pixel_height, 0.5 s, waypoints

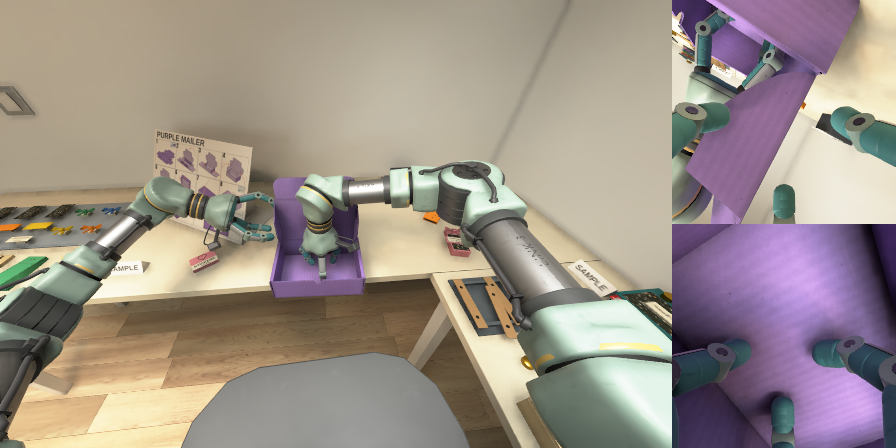R -38 501 408, 0 100 1, -82 1 -57, 49, tips 0 -35 145, 28 15 144, -28 15 145. L -174 381 453, 90 42 14, -44 78 44, 79, tips 0 46 146, 44 -25 146, -40 -23 146. Base. Head -7 40. Camera 516, 0 65 76, 100 0 0

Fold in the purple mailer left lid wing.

R320260029512500501508t500497501i505504502m496503502 L237232141497491523496t500500500i495503500m500500500 B500500500
